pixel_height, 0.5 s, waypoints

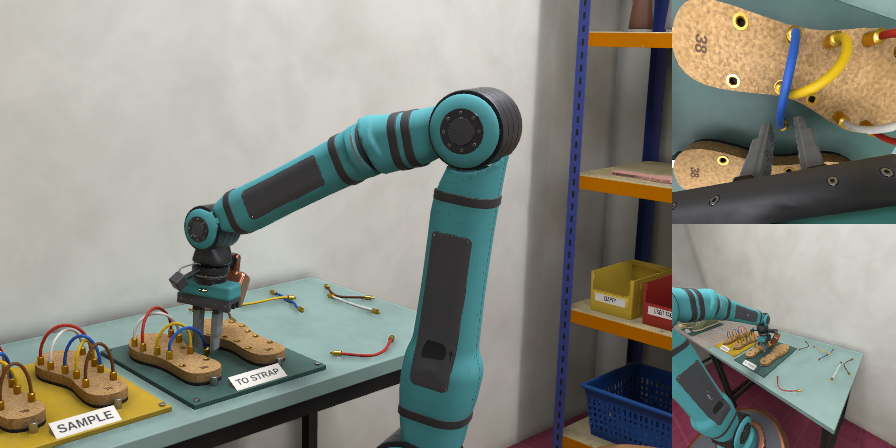R -241 584 1640, -7 100 -3, -93 -6 38, 24. Camera 627, 0 21 98, 100 -1 0

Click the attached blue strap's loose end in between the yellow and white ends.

R206344036499499501478
